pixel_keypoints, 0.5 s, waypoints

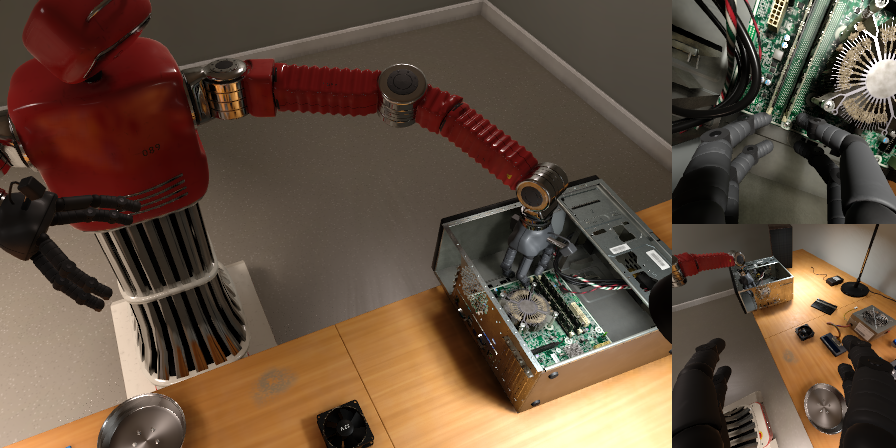R -312 40 777, 83 37 41, -3 77 -63, 126, tips 18 -74 147, 18 74 147, -18 74 147, -18 -74 147. L 406 104 1191, 9 73 67, -76 49 -43, 27, tips 18 21 147, 18 -22 147, -18 -20 147, -18 20 147. Camera 996, 0 -66 -75

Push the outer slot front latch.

R188495500 L692476450674554449694530457t500510500i500491499m500489500r500511500
